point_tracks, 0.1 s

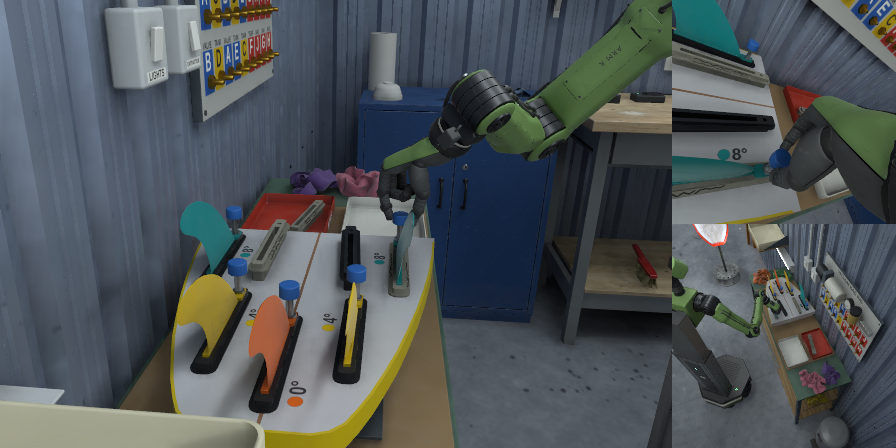R 104 -13 942, -4 92 39, -77 -28 57, 13, tips 15 28 125, 16 68 126, 6 43 74, -10 40 66. Base. Camera 485, 1 -93 -36
0: (407.2, 141.1, 0.895)
1: (409.1, 217.5, 0.932)
2: (392.0, 212.0, 0.951)
3: (0.015, 0.028, 0.125)
4: (0.016, 0.068, 0.126)
5: (0.006, 0.043, 0.074)
6: (-0.010, 0.040, 0.066)
base: (0.000, 0.000, 0.000)

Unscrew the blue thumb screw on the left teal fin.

0: (407.1, 141.0, 0.895)
1: (405.7, 216.4, 0.936)
2: (395.2, 213.0, 0.948)
3: (0.015, 0.031, 0.124)
4: (0.015, 0.063, 0.125)
